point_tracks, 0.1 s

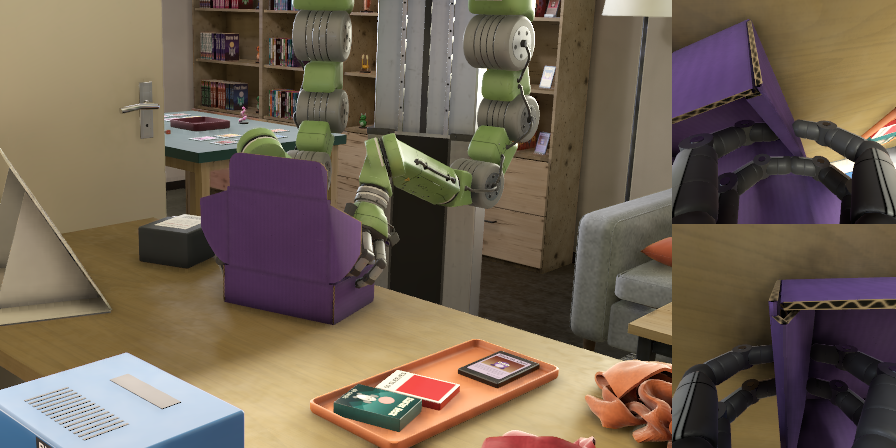R -166 118 1659, -11 99 8, 88 13 -46, 27, tips 19 -13 130, 18 30 130, -18 29 131, -18 -10 131. L 16 104 1541, -30 90 -32, 68 -4 -73, 8, tips 19 14 132, 18 -11 125, -18 2 127, -18 12 127. Base. Camera 1283, 2 -97 -24
0: (253.0, 222.4, 1.650)
1: (236.3, 283.7, 1.670)
2: (257.0, 287.8, 1.648)
3: (0.019, -0.013, 0.130)
4: (0.018, 0.030, 0.130)
5: (-0.018, 0.029, 0.131)
6: (-0.018, -0.010, 0.131)
10: (363.6, 220.9, 1.580)
11: (349.7, 282.7, 1.531)
12: (338.4, 282.6, 1.552)
13: (0.019, 0.014, 0.132)
14: (0.018, -0.011, 0.125)
15: (-0.018, 0.002, 0.127)
16: (-0.018, 0.012, 0.127)
base: (0.000, 0.000, 0.000)

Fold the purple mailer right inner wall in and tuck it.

0: (252.4, 223.8, 1.650)
1: (241.6, 286.2, 1.665)
2: (250.4, 287.9, 1.655)
3: (0.019, -0.001, 0.121)
4: (0.018, 0.004, 0.118)
5: (-0.018, 0.003, 0.118)
6: (-0.018, 0.012, 0.114)
10: (363.6, 226.7, 1.582)
11: (348.2, 289.0, 1.537)
12: (340.4, 288.8, 1.552)
13: (0.018, -0.002, 0.120)
14: (0.018, 0.002, 0.119)
15: (-0.018, 0.017, 0.116)
16: (-0.018, -0.006, 0.118)
